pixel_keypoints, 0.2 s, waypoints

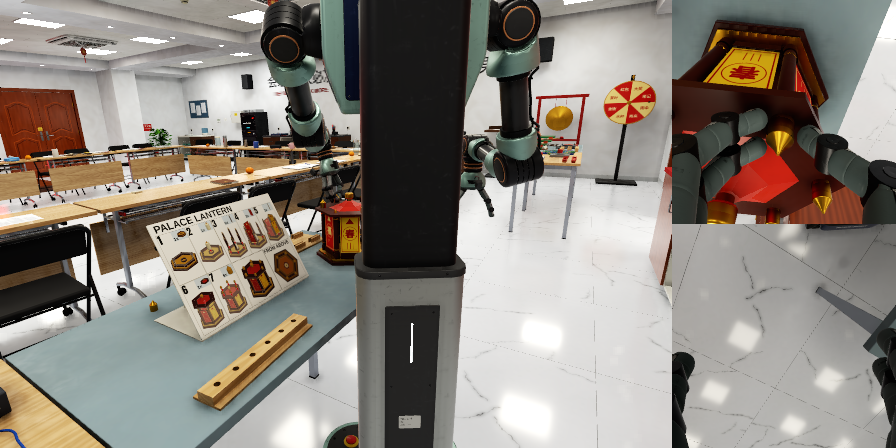R 466 -36 1304, 3 96 27, -100 3 1, 126, tips 0 -75 146, 12 74 147, -12 74 147. L 3 -102 1424, 27 96 8, 51 -21 83, 21, tips 0 18 144, 12 -20 146, -12 -20 146. Base. Camera 1249, -3 -96 -28

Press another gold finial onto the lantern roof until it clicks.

R634432500653482500611484500i500500500m500500500 L491409498503453502496457494t500508501i500492500m500495500 B500500500
